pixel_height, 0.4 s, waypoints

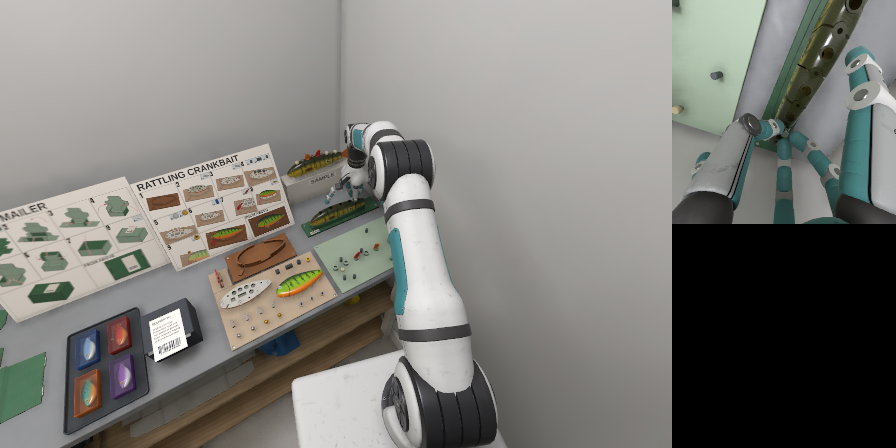R 68 737 770, 0 100 1, 1 -1 100, 13, tips 0 -14 146, 99 -32 140, 9 12 146, -8 12 146, -100 -33 139. Base. Camera 814, 0 76 65, 100 0 0

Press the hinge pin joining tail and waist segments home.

R353193087500500500487t500508501i515495489m495493501r504493501l487496490 B500500500
